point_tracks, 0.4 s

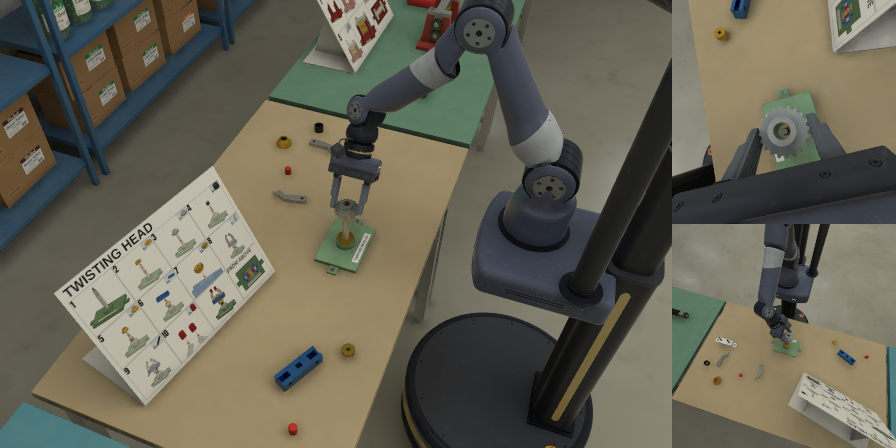R 26 -42 1430, -19 94 29, -93 -27 26, 56. Base. Camera 1152, 0 -69 -73
0: (356.2, 155.0, 1.395)
1: (361.2, 209.1, 1.421)
2: (331.0, 200.7, 1.440)
base: (0.000, 0.000, 0.000)

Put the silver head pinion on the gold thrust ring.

0: (355.7, 172.7, 1.435)
1: (358.6, 224.4, 1.462)
2: (333.0, 217.1, 1.479)
